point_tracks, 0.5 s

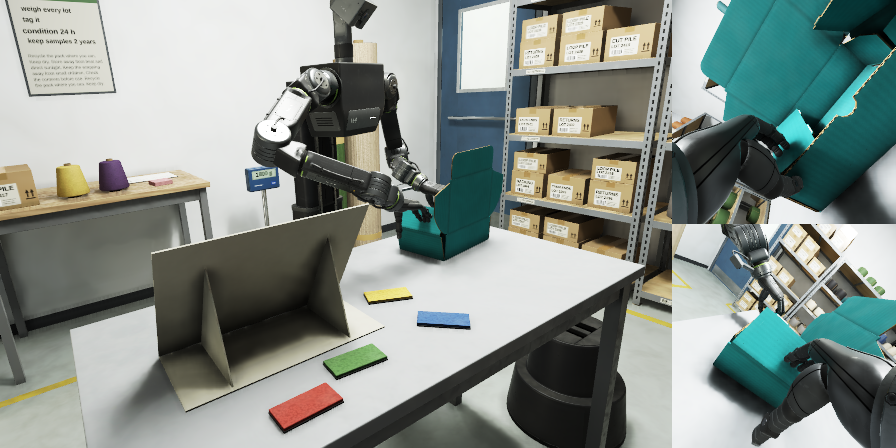R 215 8 1233, 28 85 44, 73 -49 47, 81, tips 13 -11 103, 17 88 104, 3 89 105, -11 90 102, -23 88 86. L 369 -45 1468, 45 89 9, -56 20 80, 36, tips 12 -15 104, 18 -65 105, 3 -63 104, -10 -57 102, -23 -58 92. Base. Camera 1281, -5 -96 -29
0: (401.1, 188.8, 1.180)
1: (398.3, 234.7, 1.209)
2: (421.1, 217.5, 1.257)
3: (0.013, -0.011, 0.103)
4: (0.017, 0.088, 0.104)
5: (0.003, 0.089, 0.105)
6: (-0.011, 0.090, 0.102)
7: (-0.023, 0.088, 0.086)
10: (427.6, 178.3, 1.457)
11: (436.6, 211.6, 1.491)
12: (449.2, 207.8, 1.446)
13: (0.012, -0.015, 0.104)
14: (0.018, -0.065, 0.105)
15: (0.003, -0.063, 0.104)
16: (-0.010, -0.057, 0.102)
17: (-0.023, -0.058, 0.092)
base: (0.000, 0.000, 0.000)

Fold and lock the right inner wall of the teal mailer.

0: (412.1, 193.8, 1.217)
1: (410.7, 237.8, 1.251)
2: (432.1, 219.5, 1.296)
4: (0.018, 0.089, 0.104)
5: (0.003, 0.091, 0.106)
7: (-0.023, 0.088, 0.085)
10: (428.8, 180.3, 1.459)
11: (437.6, 213.4, 1.493)
12: (449.4, 210.3, 1.451)
13: (0.013, -0.017, 0.104)
14: (0.018, -0.061, 0.105)
15: (0.003, -0.061, 0.105)
